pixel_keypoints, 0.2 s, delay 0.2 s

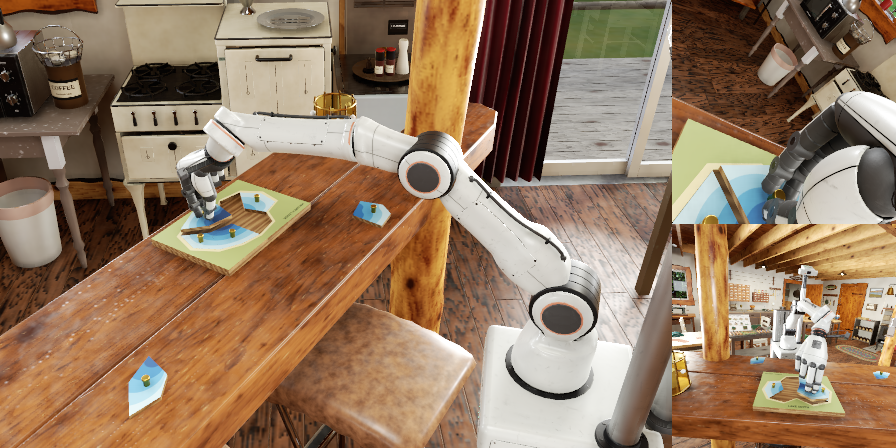R -306 -33 1556, 4 78 62, -67 -44 60, 3, tips 22 53 176, 34 77 178, 9 78 178, -15 60 79, -31 59 72. Base. Camera 895, 0 -83 -55

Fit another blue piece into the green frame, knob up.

R359416502371481503366477500t501513496i498494498m499493497r500500500l501500500 B500500500
